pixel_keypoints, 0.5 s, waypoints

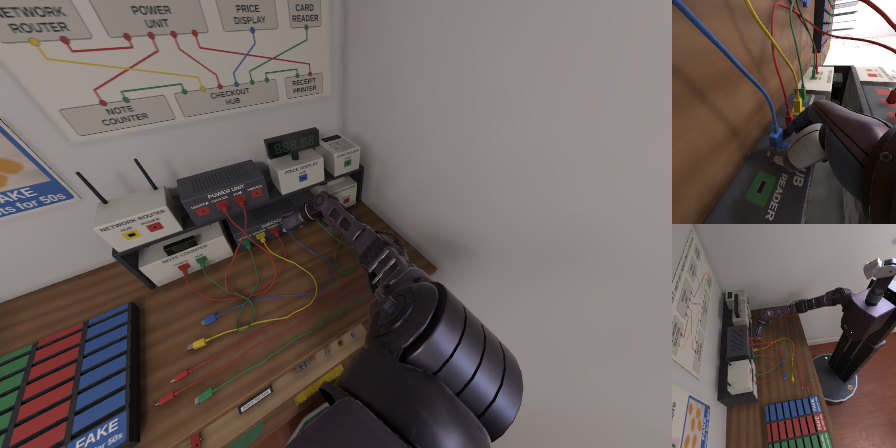R -167 8 807, -36 10 93, -83 42 -37, 6, tips 18 27 103, 13 54 106, 6 38 53, -9 36 47, -18 35 43. Base. Head -52 45. Camera 622, 0 -71 -71

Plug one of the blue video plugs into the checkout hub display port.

R459497502455500500452503505t499519493i503475490m500500500r500500500l501499501 B500500500 E501500
